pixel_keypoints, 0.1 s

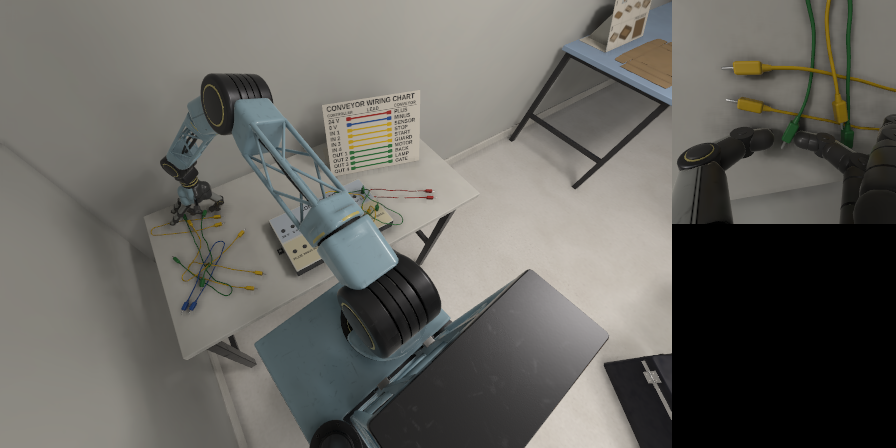R -533 -51 1170, -5 55 83, -95 23 -22, 23, tips 0 -24 158, 30 125 157, 0 22 160, -30 121 160. Base. Head -37 58. Camera 970, 0 -53 -85

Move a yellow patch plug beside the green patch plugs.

R365450502383477501369479503t500500500i500500500m500500500r500504496 B500500500
